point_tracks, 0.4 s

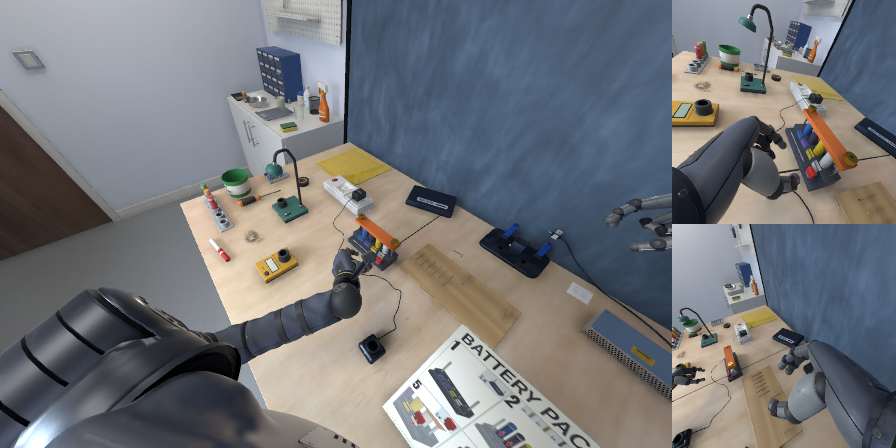R 525 14 414, -66 45 60, 14 -71 69, 46, tips 15 16 124, 23 77 126, 6 77 126, -10 40 66, -21 39 59. L 79 109 699, 61 7 79, 64 55 -54, 26, tips 16 -18 124, 15 -75 125, 6 -44 73, -10 -40 62, -21 -39 56. Base. Head 29 46. Camera 688, 0 -70 -72
0: (741.8, 196.0, 0.342)
1: (641.3, 245.0, 0.391)
2: (614.4, 218.2, 0.436)
3: (0.015, 0.016, 0.124)
4: (0.023, 0.077, 0.126)
5: (0.006, 0.077, 0.126)
6: (-0.010, 0.040, 0.066)
7: (-0.021, 0.039, 0.059)
10: (337.1, 261.0, 0.604)
11: (366.3, 263.6, 0.686)
12: (355.7, 254.0, 0.711)
13: (0.016, -0.018, 0.124)
14: (0.015, -0.075, 0.125)
15: (0.006, -0.044, 0.073)
16: (-0.010, -0.040, 0.062)
17: (-0.021, -0.039, 0.056)
base: (0.000, 0.000, 0.000)
head: (0.498, 0.798)

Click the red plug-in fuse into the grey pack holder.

0: (741.9, 196.3, 0.342)
1: (641.4, 245.2, 0.391)
2: (614.5, 218.4, 0.437)
5: (0.006, 0.076, 0.125)
10: (332.8, 261.1, 0.589)
11: (363.3, 263.6, 0.671)
12: (352.6, 253.9, 0.696)
13: (0.016, -0.018, 0.125)
14: (0.015, -0.075, 0.126)
15: (0.006, -0.044, 0.074)
16: (-0.010, -0.040, 0.065)
17: (-0.021, -0.039, 0.059)
